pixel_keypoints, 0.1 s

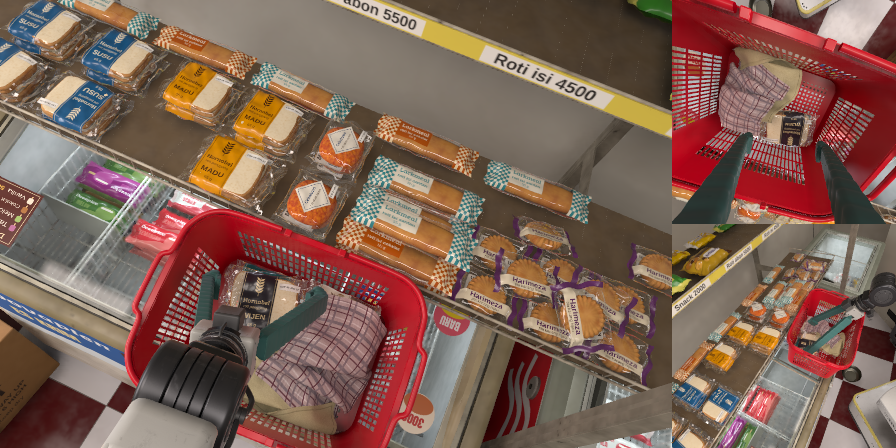R -126 121 911, 4 -12 99, -99 -16 2, 160. Camera 1836, 13 -48 -86

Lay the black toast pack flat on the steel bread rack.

R415631506
